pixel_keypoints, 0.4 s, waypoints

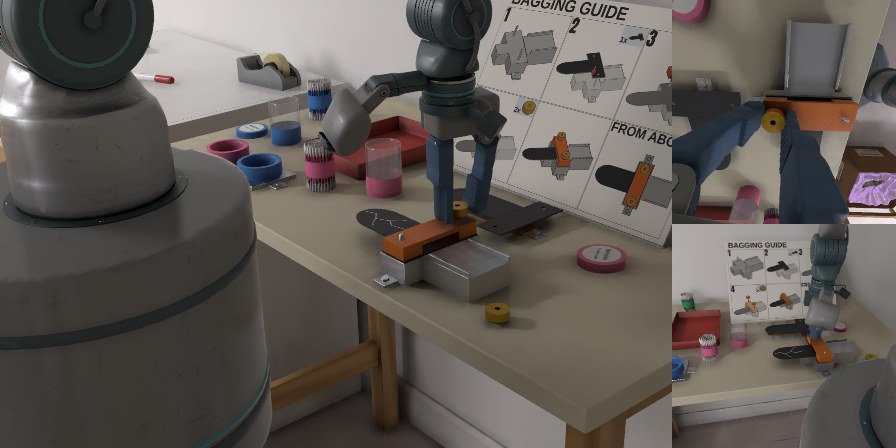R 141 -17 1141, 5 91 41, -93 19 -31, 26. Camera 514, -6 -91 -40

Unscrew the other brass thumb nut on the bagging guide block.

R619341493620470499617486484
